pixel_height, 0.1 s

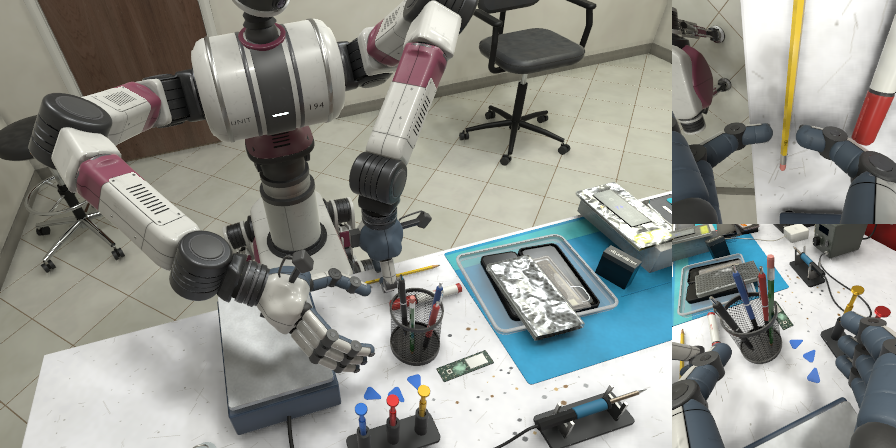R -13 542 405, 88 47 -9, -10 0 -99, 101, tips 0 -60 145, 23 58 147, 0 58 147, -23 58 147. L 31 661 593, 0 100 0, 24 0 -97, 19, tips 0 20 129, 23 -101 131, 0 -17 131, -23 -101 131. Camera 670, -5 66 75, 100 8 0

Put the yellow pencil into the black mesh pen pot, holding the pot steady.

R357319128t500500500i500500501m500500501r500500501 L380278003500500500501t500500500i500498498m500500500r500497498
